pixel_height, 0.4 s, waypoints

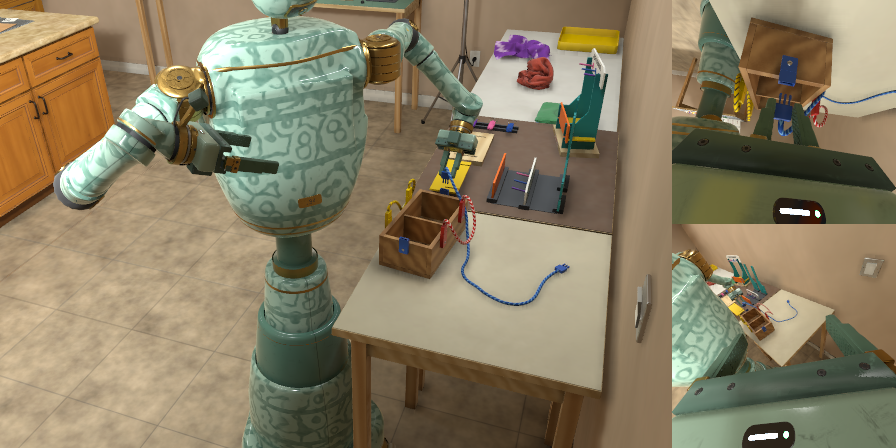R -152 500 1027, 81 37 44, 48 0 -88, 110. L 296 907 1701, -33 70 -63, 87 -3 -49, 24. Base. Camera 1068, -2 53 85, 100 3 0

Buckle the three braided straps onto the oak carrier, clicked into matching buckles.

R256152568 L446176148501500501476 B500500500
